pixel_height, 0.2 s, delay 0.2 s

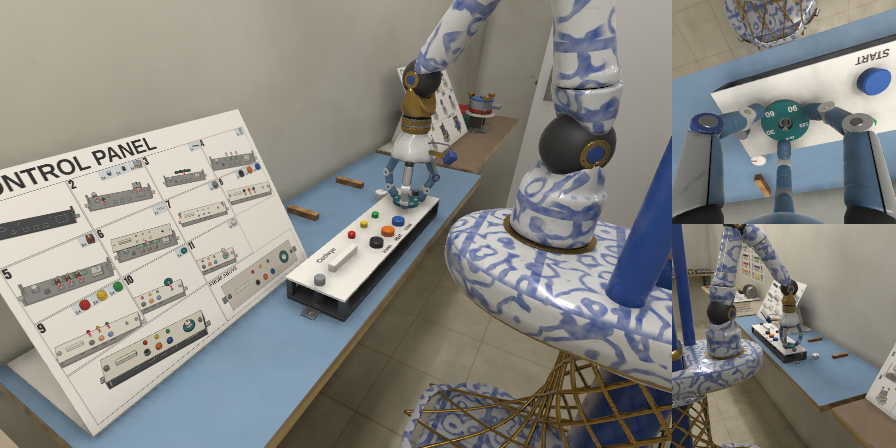R 170 372 823, 0 100 0, -97 0 -24, 51, tips 0 -33 146, 29 17 146, -29 17 146. Base. Camera 433, 2 48 88, 100 -3 0

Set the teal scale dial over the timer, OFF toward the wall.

R406196060500500500511t500493500i506503500m494503500 B500500500
